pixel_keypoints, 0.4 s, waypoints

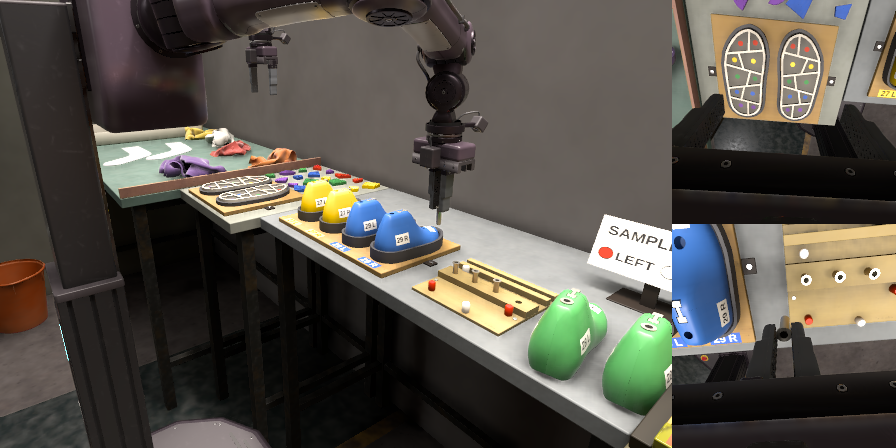R 197 -39 869, 1 94 35, 59 28 -76, 13. L -218 -405 1372, 0 94 35, 59 28 -76, 110. Base. Camera 430, 0 -94 -35

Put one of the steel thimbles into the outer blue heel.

R566359570560445560567449573 L425235500437301500418297500 B500500500
